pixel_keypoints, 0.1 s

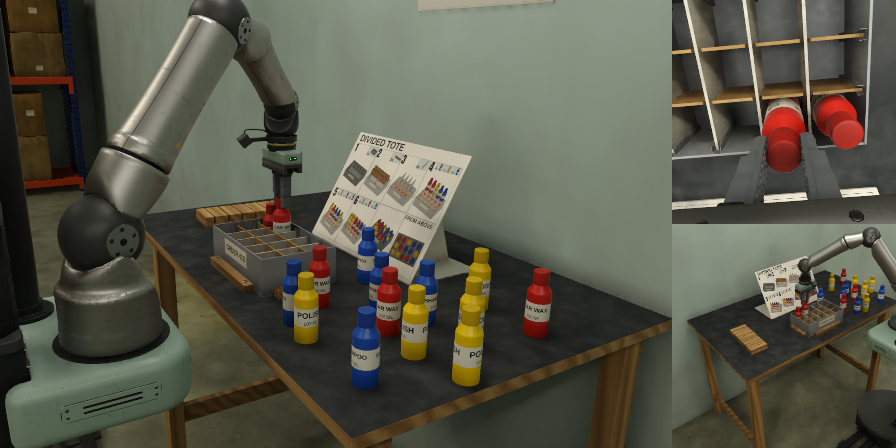R -124 -53 1373, -2 96 28, -52 -25 82, 25. Base. Camera 482, 1 -96 -28

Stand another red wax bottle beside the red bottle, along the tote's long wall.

R445401504447479512443476497 B500500500
